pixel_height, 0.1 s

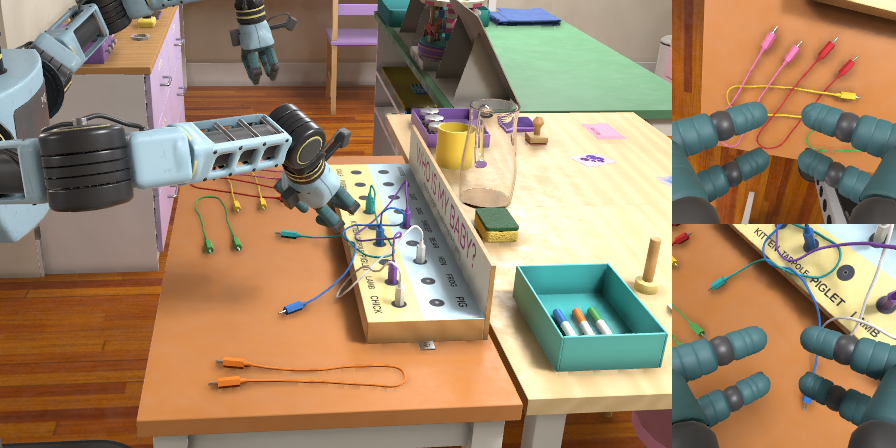R -11 535 1204, 17 77 62, 77 29 -57, 19, tips 19 -18 109, 19 18 109, -19 18 109, -19 -17 109. L -141 472 1706, 16 99 5, 29 1 -96, 19, tips 19 18 109, 19 -18 109, -19 -18 109, -19 18 109. Base. Camera 696, 1 42 91, 100 -2 0

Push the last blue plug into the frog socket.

R309217157466505516501t500500500i500500500m500500500r500499500 L263083224500500500501t500500500i500500500m500500500r500500500 B500500500
